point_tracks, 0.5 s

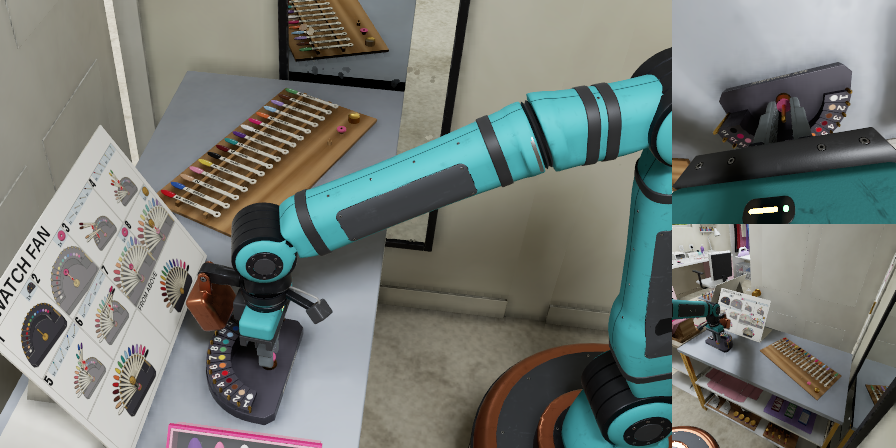R -101 192 1174, -3 75 66, -22 64 -74, 18. Camera 1729, 3 -75 -66
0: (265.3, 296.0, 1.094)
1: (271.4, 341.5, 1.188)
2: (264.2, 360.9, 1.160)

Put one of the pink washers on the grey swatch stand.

0: (266.5, 302.1, 1.102)
1: (271.3, 348.7, 1.192)
2: (265.6, 364.2, 1.170)
